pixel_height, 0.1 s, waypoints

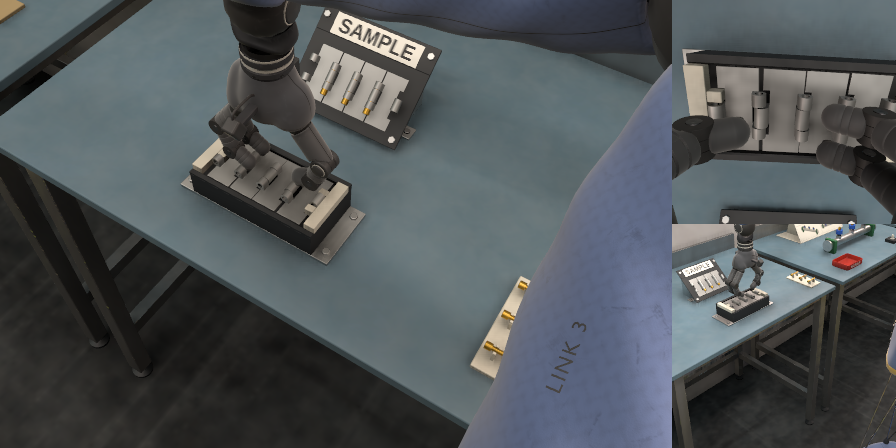R -67 693 599, 1 100 1, -84 0 55, 50, tips 0 -36 161, 15 36 163, -15 36 163. Camera 776, 1 81 59, 100 -1 0

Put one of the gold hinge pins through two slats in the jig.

R284168093500498500479t500510497i500489497m500489497
